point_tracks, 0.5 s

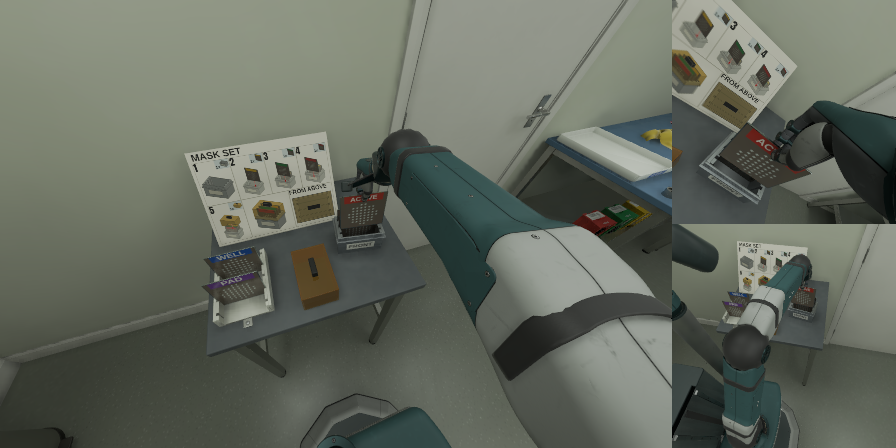R 72 -75 574, 0 58 82, -14 -81 57, 0, tips 15 39 124, 23 51 125, 6 52 125. Base. Head 71 50. Camera 626, 0 -64 -77
0: (368.9, 155.3, 0.476)
1: (363.7, 196.8, 0.568)
2: (362.1, 191.1, 0.580)
3: (0.015, 0.039, 0.124)
4: (0.023, 0.051, 0.125)
5: (0.006, 0.052, 0.125)
base: (0.000, 0.000, 0.000)
head: (1.238, 0.872)

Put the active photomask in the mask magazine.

0: (368.1, 161.8, 0.488)
1: (363.1, 201.4, 0.581)
2: (361.5, 195.7, 0.592)
3: (0.017, 0.052, 0.120)
4: (0.022, 0.045, 0.123)
5: (0.006, 0.047, 0.123)
head: (1.237, 0.872)
